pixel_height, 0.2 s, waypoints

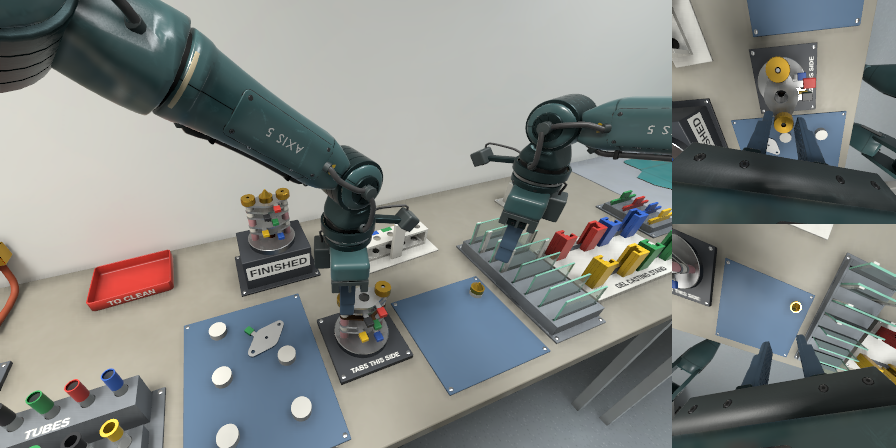R 284 347 397, -1 100 -1, 58 1 82, 35. L 15 386 324, 0 100 0, 4 0 -100, 31. Base. Head 0 37. Camera 505, 0 60 80, 100 0 0

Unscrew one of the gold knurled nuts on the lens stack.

R506246158500500500500 L345296119500501500508 B500500500
